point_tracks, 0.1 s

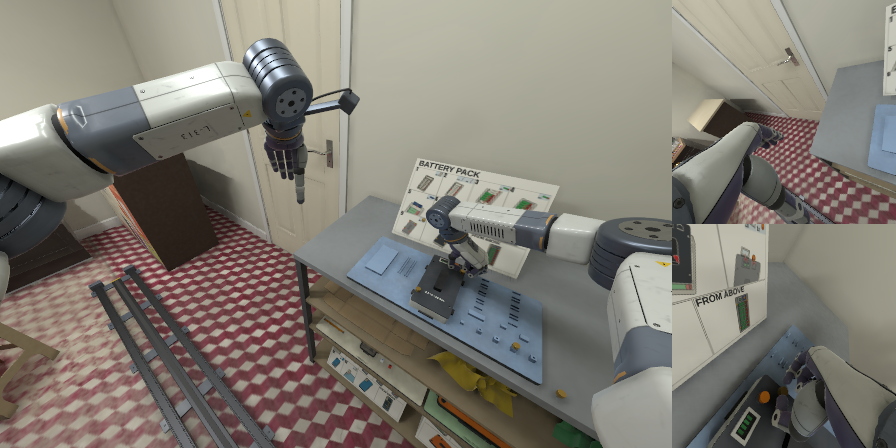R 385 149 678, -1 81 58, 89 28 -37, 8, tips 16 30 107, 18 61 108, 7 45 63, -10 42 56, -22 42 51. L -83 -85 488, 0 81 58, 23 57 -79, 96, tips 15 12 123, 21 -106 124, 4 -106 125, -13 -107 122, -28 -104 102. Base. Camera 557, 0 -81 -58
0: (477.1, 242.1, 0.608)
1: (457.1, 270.6, 0.684)
2: (467.4, 273.9, 0.673)
3: (0.016, 0.030, 0.107)
4: (0.018, 0.061, 0.108)
5: (0.007, 0.045, 0.063)
6: (-0.010, 0.042, 0.056)
7: (-0.022, 0.042, 0.051)
10: (290.4, 125.4, 0.418)
11: (299.4, 196.7, 0.442)
12: (294.6, 173.7, 0.534)
13: (0.015, 0.012, 0.123)
14: (0.021, -0.106, 0.124)
15: (0.004, -0.106, 0.125)
16: (-0.013, -0.107, 0.122)
17: (-0.028, -0.104, 0.102)
base: (0.000, 0.000, 0.000)

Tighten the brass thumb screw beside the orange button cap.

0: (478.0, 242.2, 0.608)
1: (458.2, 272.2, 0.678)
2: (467.4, 272.3, 0.678)
3: (0.017, 0.031, 0.106)
4: (0.018, 0.063, 0.108)
5: (0.007, 0.044, 0.068)
6: (-0.010, 0.040, 0.059)
7: (-0.022, 0.041, 0.052)
10: (290.5, 125.4, 0.418)
11: (299.5, 196.8, 0.442)
12: (294.6, 173.7, 0.534)
